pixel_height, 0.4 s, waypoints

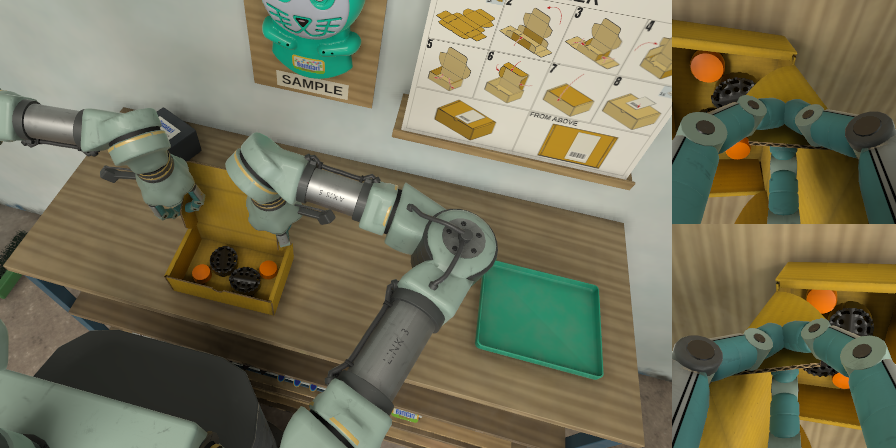R -70 721 454, 5 98 20, -71 18 -68, 0, tips 0 -7 146, 6 2 146, -8 5 146. L -260 720 499, 1 98 19, -45 -16 88, 0, tips 0 7 146, 6 -2 145, -8 -5 146. Base. Camera 884, 3 84 54, 100 -4 0

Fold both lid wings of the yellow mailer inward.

R276228163495527501506t500514492i482493487m518487487 L183206163498492500504t500487492i482508488m518511488 B500500500
